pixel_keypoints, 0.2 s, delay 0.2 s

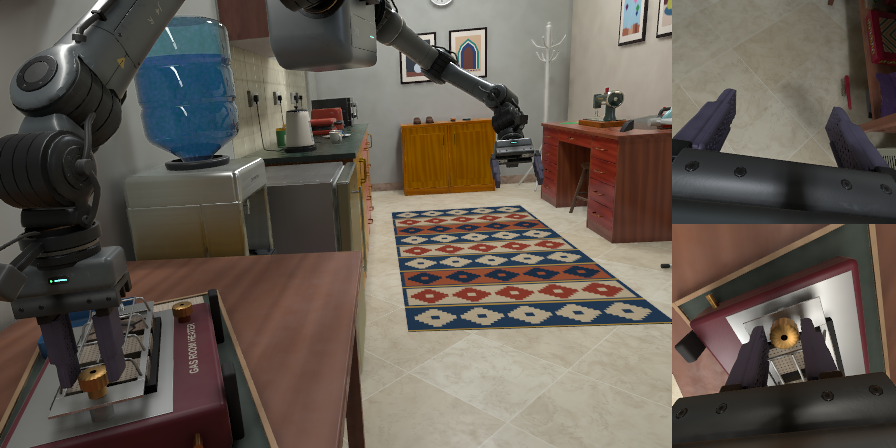R -254 150 495, 8 96 25, -99 11 -12, 35. L 477 -115 1235, -5 84 -54, -98 6 18, 94. Base. Camera 378, -8 -96 -25

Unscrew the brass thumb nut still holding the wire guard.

R233555501277713499240721503 L674381500 B500500500
